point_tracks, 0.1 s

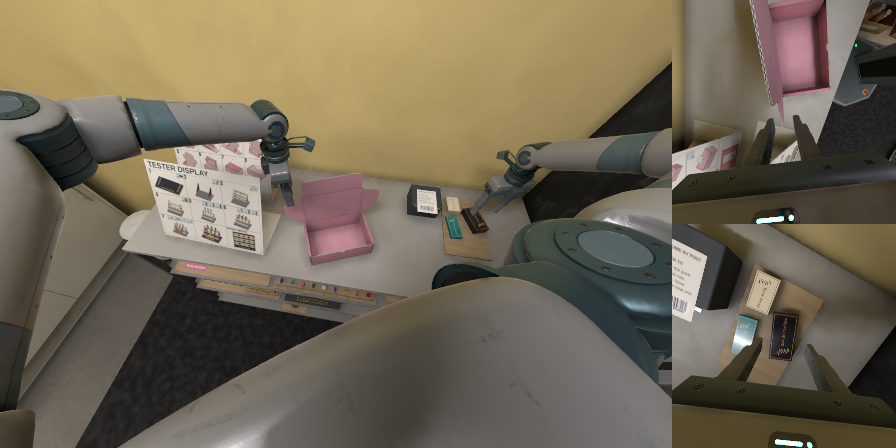R 567 -53 852, 0 54 84, 99 -11 7, 79. L -148 -84 707, 0 54 84, 22 82 -53, 34. Base. Head -26 57. Camera 1656, 0 -54 -84
0: (504.1, 188.0, 0.751)
1: (471.7, 210.5, 0.848)
2: (496.3, 207.7, 0.855)
10: (280.2, 168.1, 0.606)
11: (289.1, 203.1, 0.693)
12: (287.2, 190.0, 0.722)
base: (0.000, 0.000, 0.000)
head: (-0.451, 1.001)

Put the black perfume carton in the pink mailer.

0: (500.9, 191.5, 0.763)
1: (469.3, 213.3, 0.861)
2: (493.3, 210.1, 0.869)
10: (280.3, 168.1, 0.606)
11: (289.1, 203.1, 0.693)
12: (287.2, 190.0, 0.722)
